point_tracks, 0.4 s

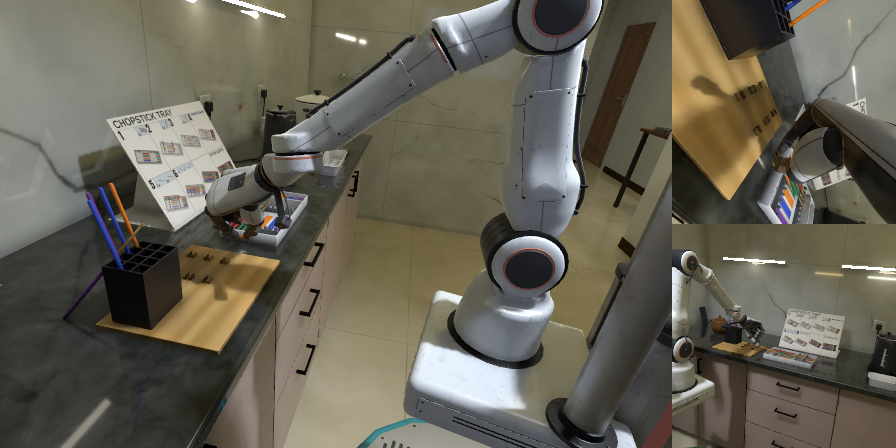R -216 20 859, -6 53 84, -100 -8 -3, 0, tips 21 51 176, 23 82 178, 9 62 104, -14 57 93, -30 55 84. Base. Camera 1309, 9 -90 -42
0: (230.7, 201.1, 0.758)
1: (244.0, 232.3, 0.859)
2: (235.1, 231.7, 0.859)
3: (0.021, 0.051, 0.176)
4: (0.023, 0.082, 0.178)
5: (0.009, 0.062, 0.104)
6: (-0.014, 0.057, 0.093)
7: (-0.030, 0.055, 0.084)
base: (0.000, 0.000, 0.000)

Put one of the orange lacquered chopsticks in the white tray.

0: (230.5, 203.3, 0.760)
1: (243.7, 234.2, 0.861)
2: (234.8, 233.5, 0.861)
3: (0.021, 0.054, 0.176)
4: (0.023, 0.080, 0.178)
5: (0.009, 0.062, 0.106)
7: (-0.030, 0.056, 0.084)
